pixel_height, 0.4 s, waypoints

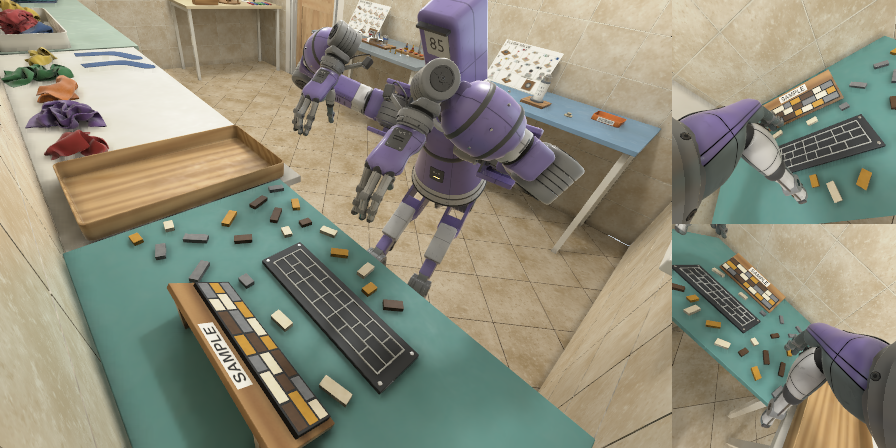R -10 373 860, 0 100 0, -60 0 -80, 96, tips 15 -12 123, 21 106 124, 4 106 125, -13 107 122. L 113 356 514, 0 100 0, 60 0 80, 96, tips 15 12 123, 21 -106 124, 4 -106 125, -13 -107 122. Base. Camera 605, 7 64 76, 99 -10 0

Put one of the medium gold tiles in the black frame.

B509495502
